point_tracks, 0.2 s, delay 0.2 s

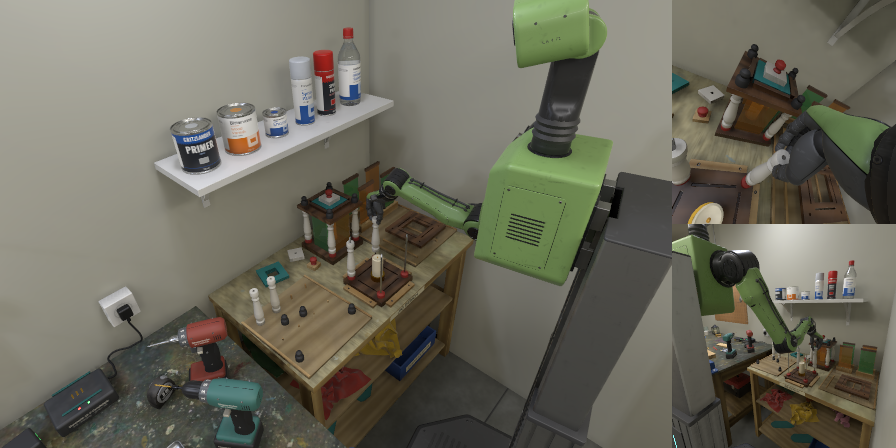R 141 -20 1470, 5 82 57, -42 -51 75, 19, tips 14 28 125, 24 61 126, 6 62 125, -10 38 59. Base. Camera 1067, -5 -81 -58
0: (374.8, 188.1, 1.401)
1: (377.2, 220.0, 1.455)
2: (371.9, 214.7, 1.484)
3: (0.014, 0.028, 0.125)
4: (0.024, 0.061, 0.126)
5: (0.006, 0.062, 0.125)
6: (-0.010, 0.038, 0.059)
base: (0.000, 0.000, 0.000)

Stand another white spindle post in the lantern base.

0: (374.8, 194.8, 1.417)
1: (376.1, 225.1, 1.477)
2: (372.7, 221.7, 1.495)
3: (0.016, 0.043, 0.121)
4: (0.022, 0.051, 0.123)
5: (0.006, 0.055, 0.122)
